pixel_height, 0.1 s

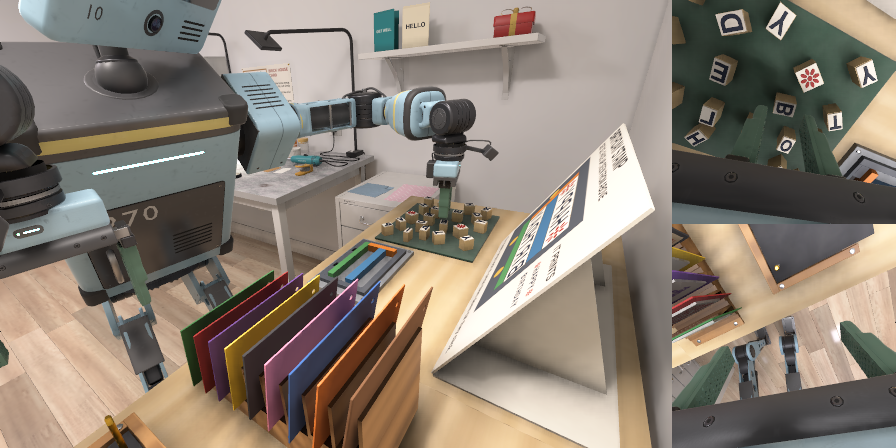R -278 205 259, 0 100 0, -74 0 -67, 110. L 237 300 712, 0 100 0, -41 0 -91, 35. Base. Camera 366, -3 41 91, 100 7 0

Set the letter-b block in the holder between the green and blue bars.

R075318161 L443209063500501500500
